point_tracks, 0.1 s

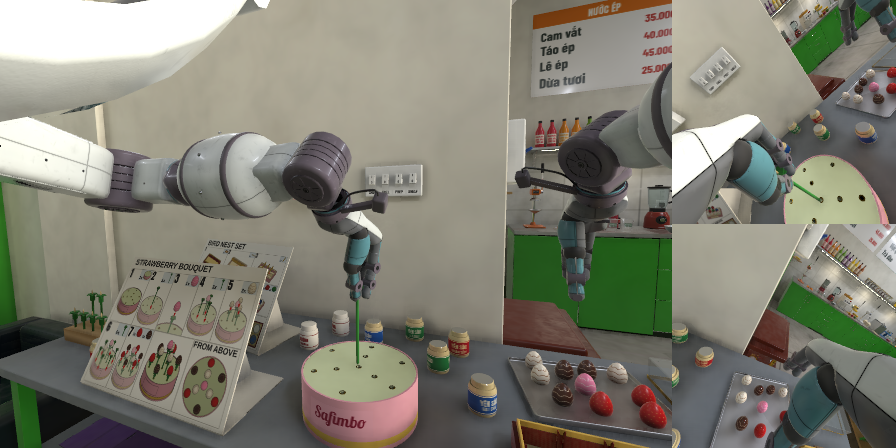R 434 101 587, 3 99 11, 58 -11 80, 119, tips 21 -14 152, 34 130 154, 9 130 155. L 42 120 605, -3 97 22, -49 18 -85, 0, tips 21 -47 152, 34 -64 154, 8 -72 154. Base. Camera 417, -2 -100 -9
0: (578.4, 212.9, 0.574)
1: (575.7, 289.5, 0.531)
2: (574.8, 270.5, 0.643)
3: (0.021, -0.014, 0.152)
4: (0.034, 0.130, 0.154)
5: (0.009, 0.130, 0.155)
10: (360.8, 224.8, 0.578)
11: (355.3, 289.4, 0.596)
12: (360.0, 285.6, 0.614)
13: (0.021, -0.047, 0.152)
14: (0.034, -0.064, 0.154)
15: (0.008, -0.072, 0.154)
base: (0.000, 0.000, 0.000)

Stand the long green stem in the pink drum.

0: (578.5, 212.9, 0.574)
1: (575.7, 289.5, 0.531)
2: (574.9, 270.6, 0.643)
5: (0.008, 0.130, 0.155)
10: (360.7, 227.9, 0.580)
11: (355.2, 292.2, 0.598)
12: (359.8, 288.4, 0.615)
13: (0.019, -0.055, 0.149)
14: (0.034, -0.063, 0.154)
15: (0.008, -0.062, 0.149)
